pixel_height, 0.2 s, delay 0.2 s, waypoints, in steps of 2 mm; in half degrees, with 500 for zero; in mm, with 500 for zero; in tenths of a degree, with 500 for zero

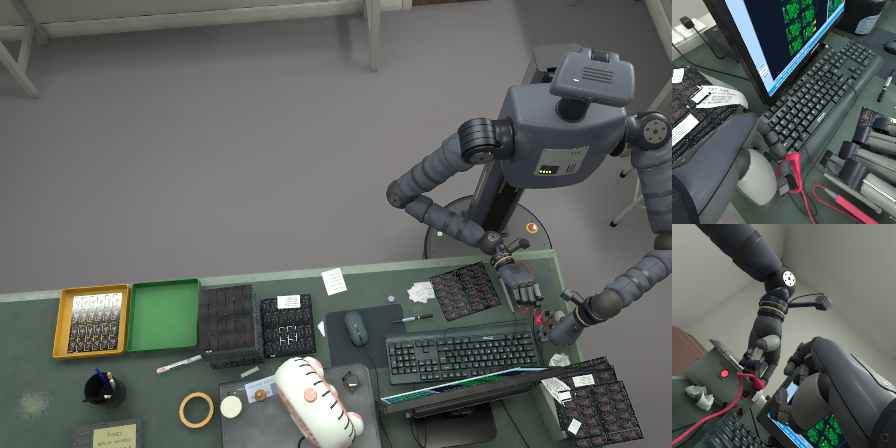R 503 1625 517, 21 48 -85, 34 -85 -40, 10, tips 18 29 106, 18 64 108, 6 44 74, -10 40 66, -21 39 59. L 537 1661 484, -30 84 46, 40 -32 86, 0, tips 17 -35 106, 19 -55 108, 7 -45 62, -10 -43 56, -22 -42 51. Base. Camera 2531, -3 90 44, 100 3 0

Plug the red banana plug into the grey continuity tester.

R532308452498498501501t500500500i500499500m500500500r500500500l500500500 L539323437502496502501t501495497i501507496m500500500r500500500l501501502 B500500500
